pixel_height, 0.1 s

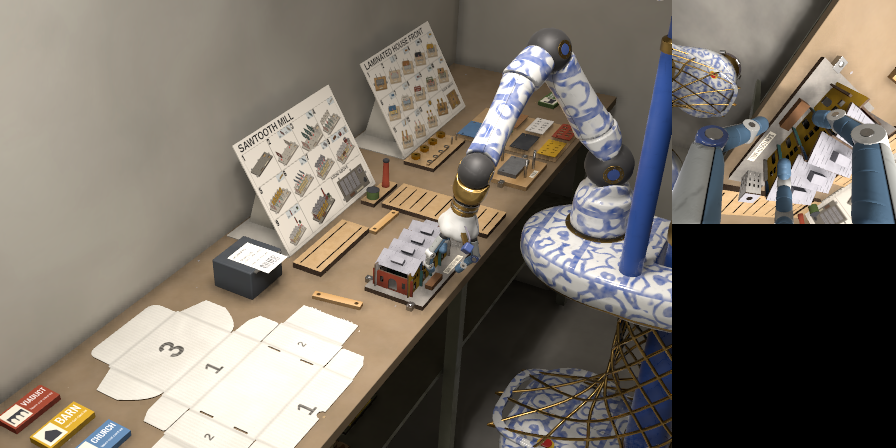R 238 1117 1626, -17 98 11, -89 -20 42, 63, tips 0 -29 147, 38 22 146, -40 23 147. Base. Camera 1180, -1 53 85, 100 1 0

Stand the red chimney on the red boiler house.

R441239095502482495485t500503500i490494500m510494500
